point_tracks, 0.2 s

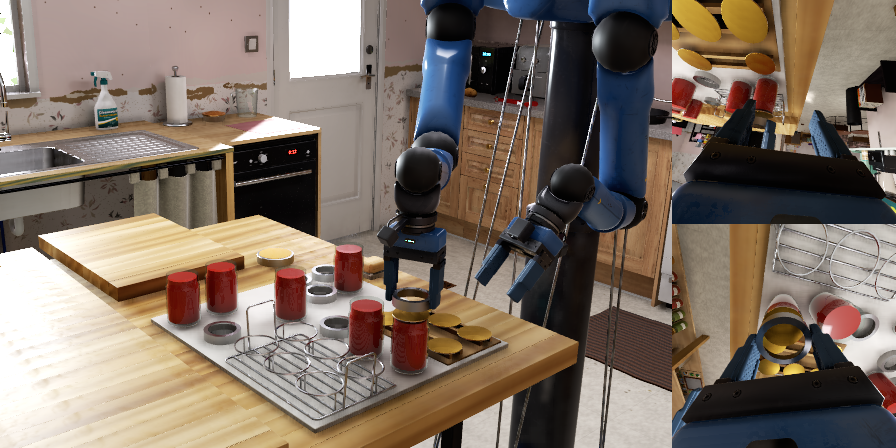R 132 124 1369, -1 95 30, -90 -14 41, 69. L 286 106 1396, -60 79 -10, 49 27 -83, 76. Base. Camera 669, 1 -95 -30
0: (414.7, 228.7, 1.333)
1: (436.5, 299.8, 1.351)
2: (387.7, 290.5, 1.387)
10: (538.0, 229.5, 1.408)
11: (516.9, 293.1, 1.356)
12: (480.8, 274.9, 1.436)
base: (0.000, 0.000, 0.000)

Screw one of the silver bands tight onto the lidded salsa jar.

0: (413.5, 232.6, 1.330)
1: (433.7, 303.5, 1.349)
2: (388.1, 294.7, 1.383)
10: (538.0, 229.6, 1.408)
11: (516.9, 293.2, 1.356)
12: (480.8, 275.0, 1.436)
